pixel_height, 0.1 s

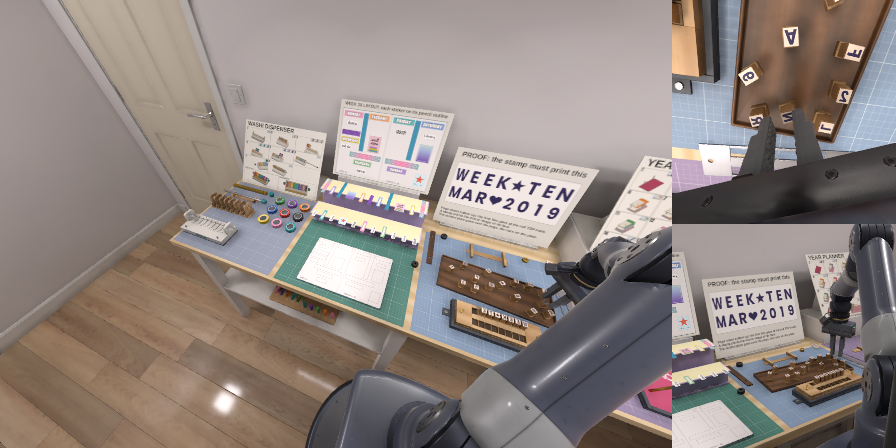R 636 635 296, 0 100 0, -5 0 100, 20. Base. Camera 686, 0 72 69, 100 0 0

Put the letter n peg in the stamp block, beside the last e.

R549299049500500500500 B500500500
